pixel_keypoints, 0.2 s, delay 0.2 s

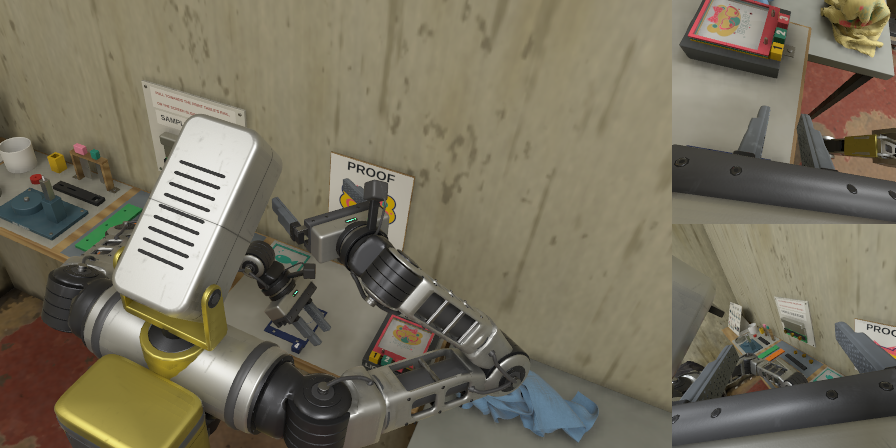R -32 -41 863, -49 -52 70, 87 -27 41, 110. L -34 230 1200, 60 76 24, -44 57 -70, 32. Camera 1026, 4 -76 -64

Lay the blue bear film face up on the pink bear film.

R518522500439474500514443500 L421597519449671521461646520
